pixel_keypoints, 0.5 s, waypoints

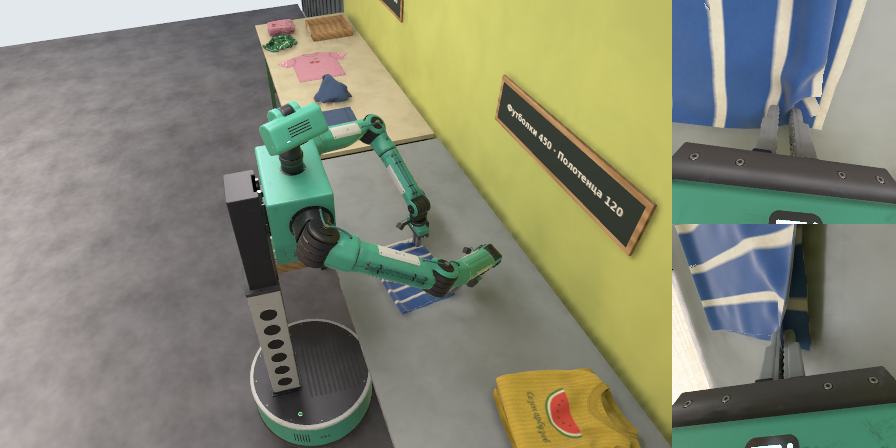R 440 257 1865, -59 67 45, 73 22 64, 2. L 346 80 2071, 7 73 68, -33 -62 71, 13. Base. Camera 2297, -6 -73 -68

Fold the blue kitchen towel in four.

R634568500609597498615598502 L579493503576519505581530500
